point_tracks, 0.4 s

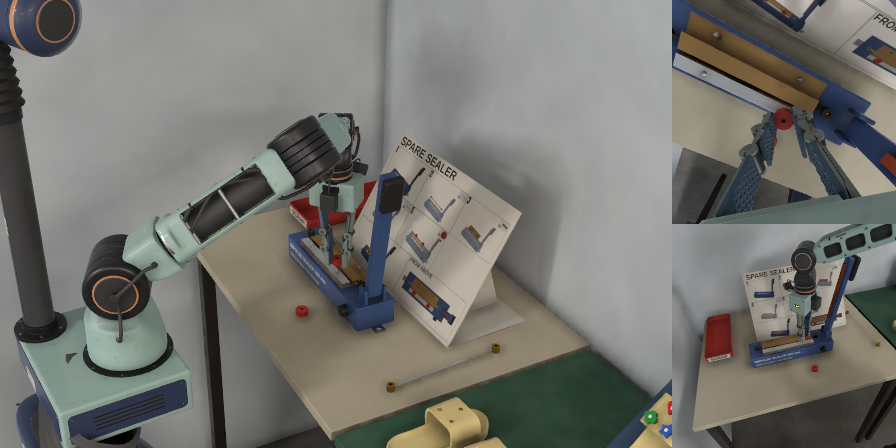R 3 64 2041, 1 86 50, 93 17 -32, 24. Camera 1979, 0 -87 -50
0: (335.7, 202.8, 1.981)
1: (326.4, 252.3, 2.048)
2: (346.4, 256.2, 2.034)

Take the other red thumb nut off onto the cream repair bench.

0: (318.2, 200.9, 1.957)
1: (316.0, 251.1, 2.024)
2: (322.1, 255.2, 2.010)
